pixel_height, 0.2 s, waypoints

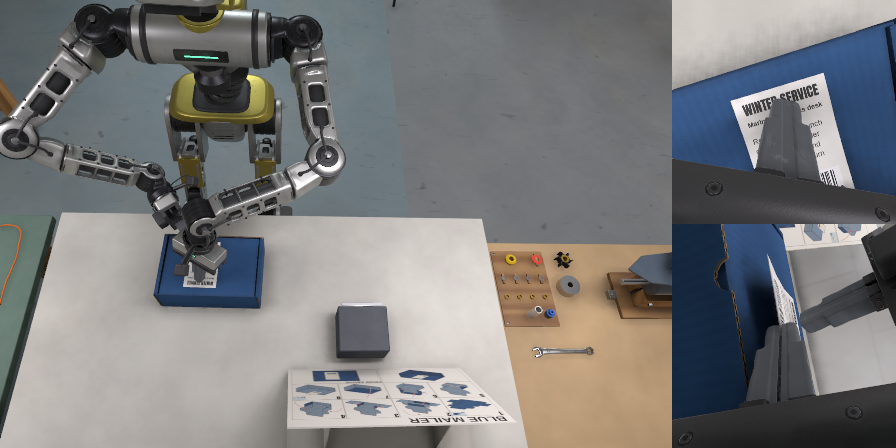R -252 1078 510, 60 16 -78, 0 -98 -21, 0. L -223 1068 422, -12 97 -22, -87 0 49, 0. Base. Camera 1176, 8 88 47, 100 -9 0

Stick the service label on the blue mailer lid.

R192242099 L199276099500501500501 B501500500
